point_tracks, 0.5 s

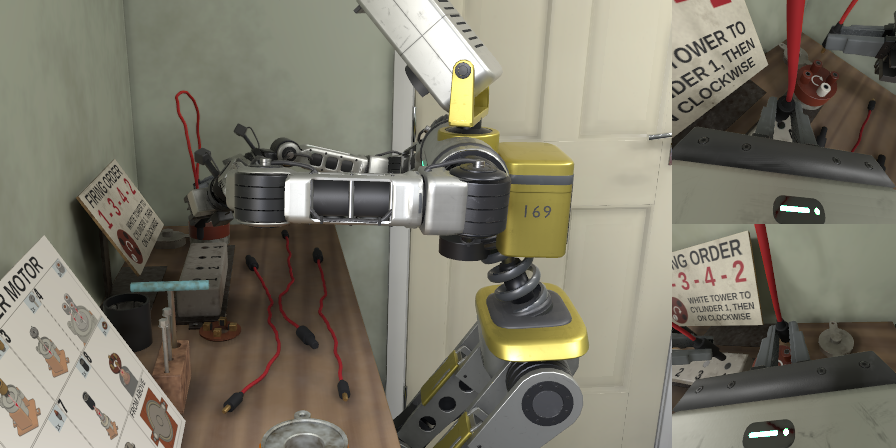R -300 -80 1602, -89 40 -22, -34 -28 90, 15. L -275 -13 1469, -49 32 81, 81 -16 56, 21. Base. Camera 1351, 0 -96 -29
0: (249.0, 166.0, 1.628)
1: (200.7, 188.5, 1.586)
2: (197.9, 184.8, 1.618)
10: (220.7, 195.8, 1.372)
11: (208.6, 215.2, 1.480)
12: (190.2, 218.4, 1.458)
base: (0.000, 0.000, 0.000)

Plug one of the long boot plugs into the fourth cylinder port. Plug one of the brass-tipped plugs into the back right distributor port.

0: (249.5, 170.7, 1.626)
1: (201.8, 195.4, 1.593)
2: (200.2, 193.2, 1.611)
10: (223.8, 202.1, 1.380)
11: (208.0, 223.8, 1.482)
12: (199.0, 225.5, 1.471)
